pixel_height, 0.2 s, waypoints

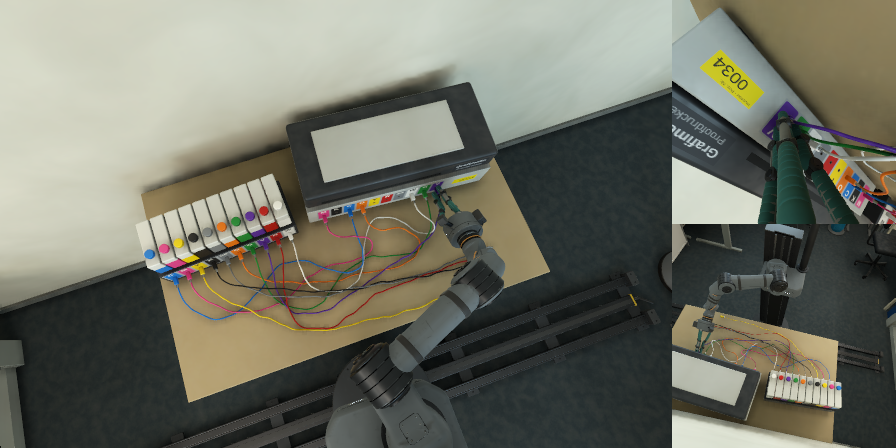R 327 1235 450, -25 45 86, 13 89 -43, 15. Base. Camera 1303, -1 96 27, 100 1 0

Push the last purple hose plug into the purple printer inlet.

R439192069500500500512 B500500500
